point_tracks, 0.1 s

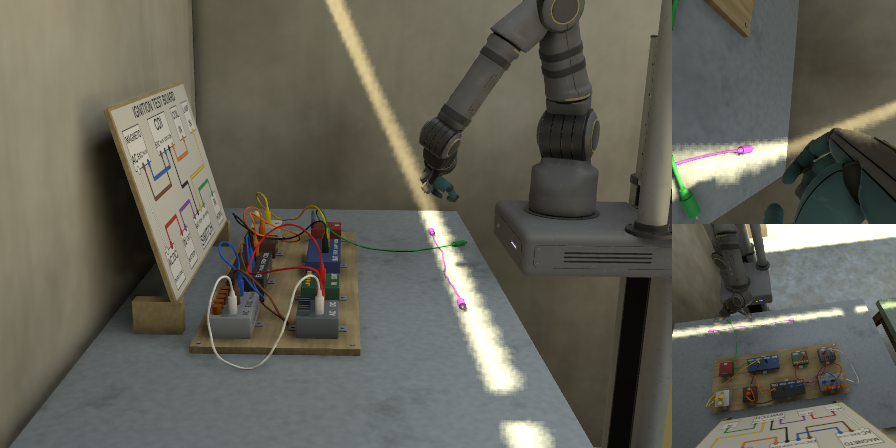R 236 -53 1627, 54 67 51, -50 -24 83, 12, tips 14 22 91, 14 57 92, 5 37 62. Base. Camera 470, 1 -97 -26
0: (418.9, 157.8, 1.566)
1: (450.6, 199.8, 1.614)
2: (441.3, 196.6, 1.640)
3: (0.014, 0.022, 0.091)
4: (0.014, 0.057, 0.092)
5: (0.005, 0.037, 0.062)
base: (0.000, 0.000, 0.000)

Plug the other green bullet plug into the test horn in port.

0: (423.7, 193.7, 1.588)
1: (461.1, 226.1, 1.640)
2: (451.6, 222.6, 1.666)
3: (0.014, 0.022, 0.090)
4: (0.015, 0.057, 0.092)
5: (0.006, 0.037, 0.062)
